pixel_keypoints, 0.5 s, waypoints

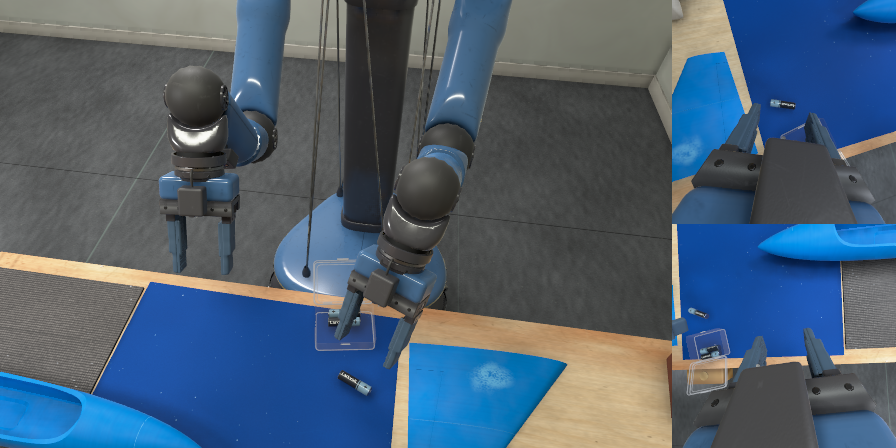R -183 53 720, -3 96 28, -100 -4 3, 55. L 43 158 694, -30 89 33, -83 -41 37, 65. Camera 702, 0 -67 -74

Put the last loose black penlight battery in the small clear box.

R364428500 L545624538491709536543758537
